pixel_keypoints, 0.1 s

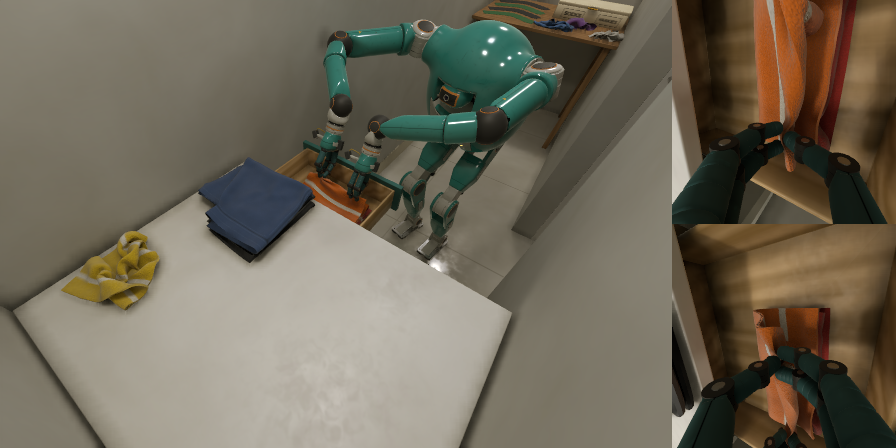R -48 -181 1089, -28 85 45, 53 -26 81, 0, tips 0 -12 145, 12 1 146, -12 -3 143. L 67 -98 1040, -28 85 45, 52 -26 81, 0, tips 0 8 145, 12 -9 146, -12 -7 147. Base. Camera 1490, 2 -65 -76

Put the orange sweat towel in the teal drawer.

R495375504485424505488423505t500526486i500479488m500485491 L530407505t500472483i500521489m500523488 B500500500
